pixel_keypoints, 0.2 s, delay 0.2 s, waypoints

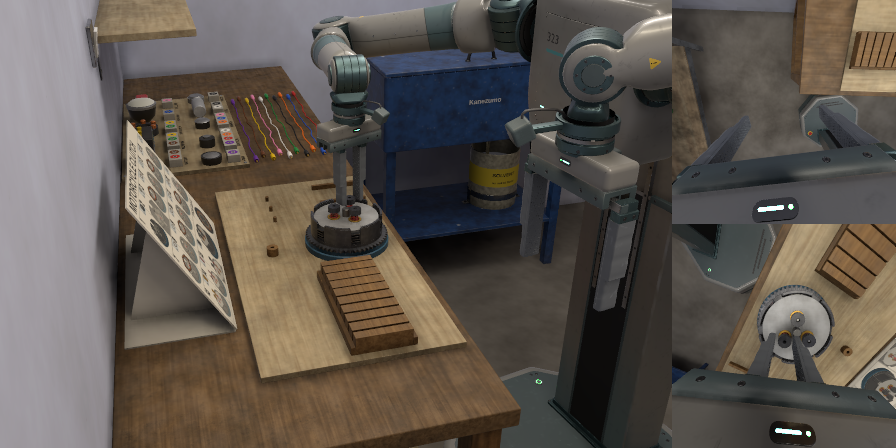R 29 -59 1503, 1 89 46, -81 28 -52, 32. L 285 58 895, 2 89 46, -41 -42 81, 128. Base. Camera 1552, -2 -89 -46

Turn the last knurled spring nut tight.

R512376499511448508515466491 L739437500689529500769613500 B500500500
